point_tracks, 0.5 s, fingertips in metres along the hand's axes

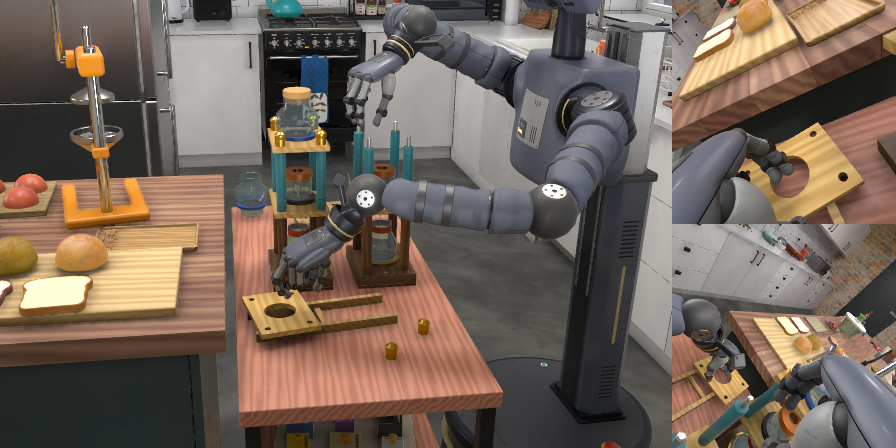R 62 -205 1523, -17 96 24, -76 3 -65, 35, tips 15 22 124, 24 72 126, 6 72 125, -10 40 66, -21 39 59. L -62 117 1436, -6 85 53, 96 -10 27, 42, tips 15 -19 124, 24 -76 126, 6 -76 125, -10 -40 66, -22 -39 60. Base. Camera 699, 0 -93 -36
0: (378.2, 56.1, 1.494)
1: (376.9, 118.7, 1.541)
2: (356.4, 117.0, 1.505)
3 thumb: (0.015, 0.022, 0.124)
4 index: (0.024, 0.072, 0.126)
5 middle: (0.006, 0.072, 0.125)
6 ring: (-0.010, 0.040, 0.066)
7 little: (-0.021, 0.039, 0.059)
10: (304.1, 231.7, 1.372)
11: (317.5, 284.4, 1.444)
12: (285.1, 288.3, 1.428)
13 thumb: (0.015, -0.019, 0.124)
14 index: (0.024, -0.076, 0.126)
15 middle: (0.006, -0.076, 0.125)
16 ring: (-0.010, -0.040, 0.066)
17 little: (-0.022, -0.039, 0.060)
base: (0.000, 0.000, 0.000)

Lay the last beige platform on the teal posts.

0: (356.3, 53.8, 1.596)
1: (359.7, 111.8, 1.648)
2: (338.8, 111.9, 1.615)
4 index: (0.023, 0.073, 0.126)
6 ring: (-0.010, 0.040, 0.065)
7 little: (-0.021, 0.039, 0.060)
10: (304.3, 239.8, 1.378)
11: (317.1, 291.3, 1.452)
12: (284.6, 296.2, 1.432)
13 thumb: (0.015, -0.018, 0.124)
17 little: (-0.021, -0.039, 0.060)
